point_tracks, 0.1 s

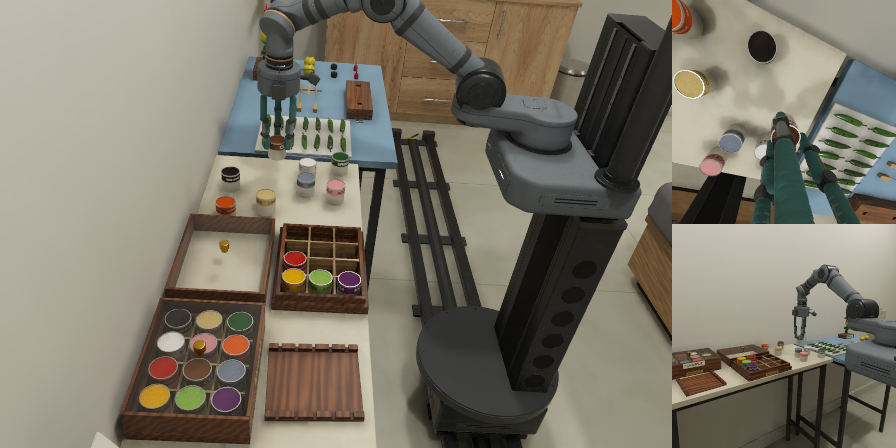R -148 -209 1437, -9 79 60, -90 -32 30, 43. Base. Camera 802, 7 -80 -60
0: (277.4, 95.8, 1.365)
1: (287.2, 143.5, 1.427)
2: (265.4, 136.5, 1.446)
base: (0.000, 0.000, 0.000)

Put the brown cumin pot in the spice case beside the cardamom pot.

0: (281.1, 94.9, 1.318)
1: (290.8, 143.9, 1.382)
2: (269.4, 137.5, 1.399)
